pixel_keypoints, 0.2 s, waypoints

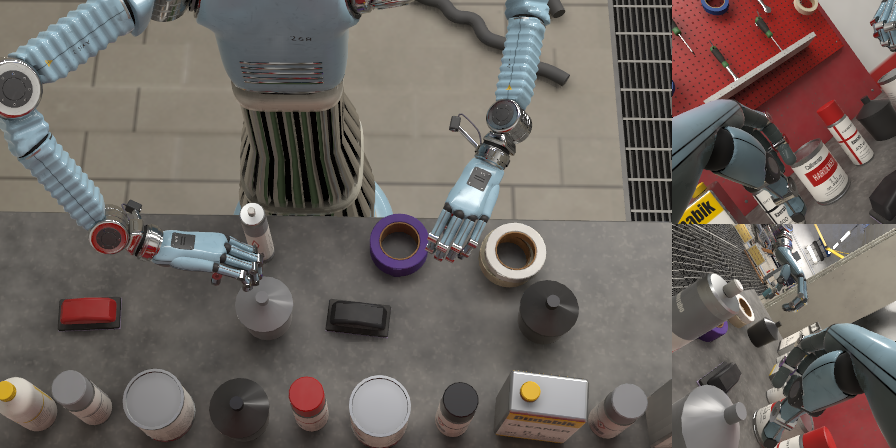R -190 95 1821, 22 66 72, 98 -14 -17, 46, tips 16 58 127, 25 120 127, 7 121 128, -11 121 122, -28 123 106. L 197 27 1842, -21 67 71, 41 -60 69, 42, tips 16 -60 128, 25 -119 127, 6 -119 128, -11 -120 122, -28 -122 106. Camera 1937, -3 -37 -93

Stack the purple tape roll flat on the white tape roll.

R352524502354591502391582502t500500501i500500500m500500500r500500500l500500500 L614446520606495520590526521t500500500i500500500m500500500l500500500
